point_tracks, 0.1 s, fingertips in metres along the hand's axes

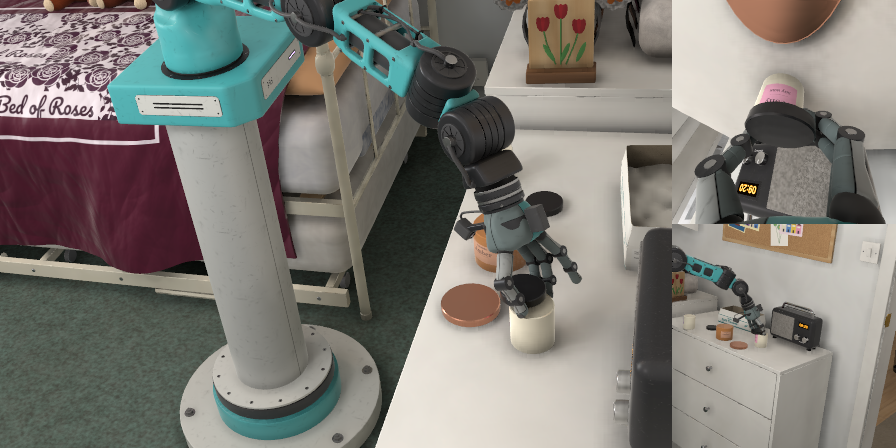R 256 92 1146, 36 93 11, 70 -34 63, 44, tips 0 -34 121, 19 22 122, 0 24 123, -19 65 122. Camera 825, -14 -81 -56
0: (503.4, 208.0, 1.133)
1: (520.7, 304.9, 1.126)
2: (548.2, 285.3, 1.166)
3 thumb: (0.000, -0.034, 0.121)
4 index: (0.019, 0.022, 0.122)
5 middle: (0.000, 0.024, 0.123)
6 ring: (-0.019, 0.065, 0.122)

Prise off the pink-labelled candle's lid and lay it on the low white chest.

0: (502.6, 208.6, 1.133)
1: (519.6, 305.7, 1.125)
2: (547.9, 285.5, 1.167)
3 thumb: (0.000, -0.036, 0.121)
5 middle: (0.000, 0.025, 0.123)
6 ring: (-0.019, 0.066, 0.121)
